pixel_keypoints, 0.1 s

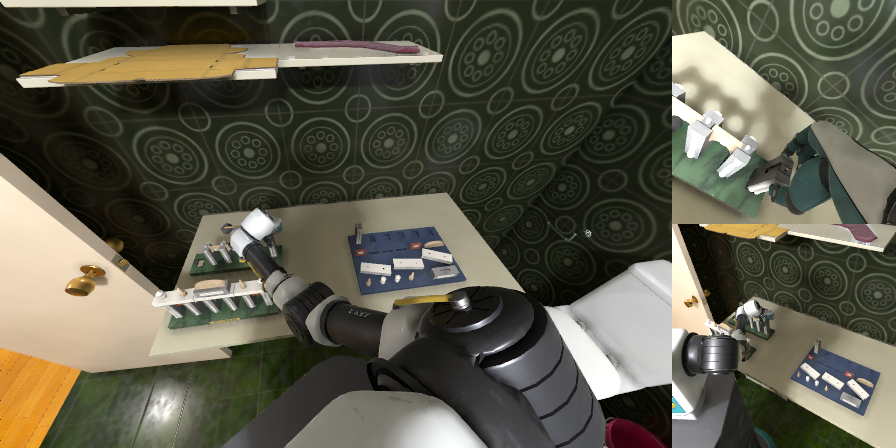R -249 59 848, 0 69 73, -15 -72 68, 19, tips 14 23 124, 16 70 125, 6 45 63, -10 43 56, -22 42 51. Base. Head -38 46. Camera 764, 0 -69 -72

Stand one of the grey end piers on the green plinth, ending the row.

R426489502434527508434519496t502521495i502479494m500500500r500500500l500500500 B500500500
